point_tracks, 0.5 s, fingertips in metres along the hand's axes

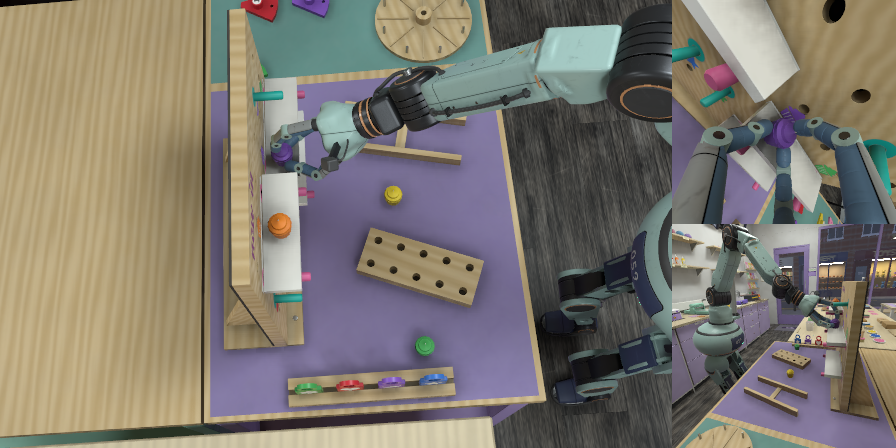R -80 -120 1205, -81 25 53, -34 -94 -8, 28, tips 0 -23 146, 19 10 145, -20 11 146. Base. Camera 1368, -6 -35 -94
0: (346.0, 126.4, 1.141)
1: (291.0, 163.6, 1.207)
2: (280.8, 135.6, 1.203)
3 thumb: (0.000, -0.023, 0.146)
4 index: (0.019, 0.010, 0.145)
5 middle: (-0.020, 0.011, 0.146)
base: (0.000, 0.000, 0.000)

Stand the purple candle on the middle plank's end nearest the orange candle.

0: (345.8, 126.6, 1.142)
1: (292.1, 167.2, 1.208)
2: (279.4, 132.5, 1.203)
3 thumb: (0.000, -0.030, 0.146)
4 index: (0.025, 0.014, 0.145)
5 middle: (-0.026, 0.014, 0.146)
